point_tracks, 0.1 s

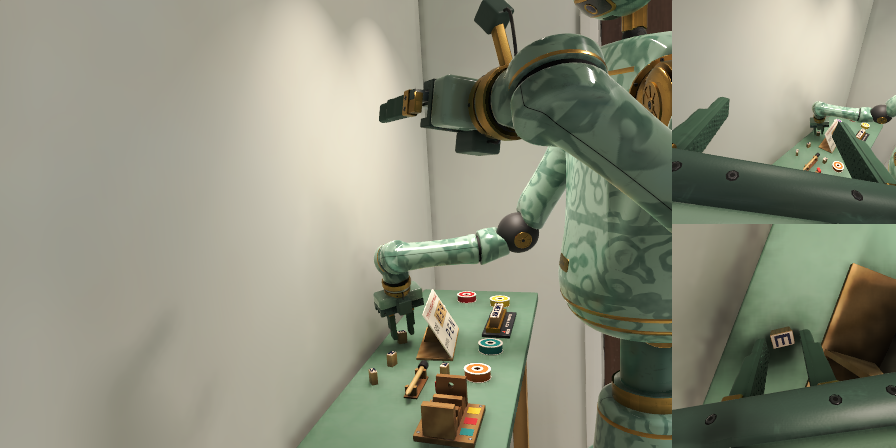R 165 268 1438, 15 90 41, 94 -25 21, 34. L 115 -122 672, -33 -6 94, 94 7 33, 110. Base. Camera 553, -9 -98 -17
0: (396.4, 289.4, 1.389)
1: (391.5, 333.6, 1.433)
2: (411.3, 327.3, 1.444)
10: (494.5, 105.1, 0.559)
11: (481.7, 125.3, 0.693)
12: (382.8, 111.1, 0.650)
base: (0.000, 0.000, 0.000)

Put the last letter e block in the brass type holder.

0: (396.8, 290.6, 1.389)
1: (391.8, 334.7, 1.433)
2: (411.6, 328.4, 1.445)
10: (494.6, 105.1, 0.559)
11: (481.9, 125.3, 0.693)
12: (382.9, 111.1, 0.650)
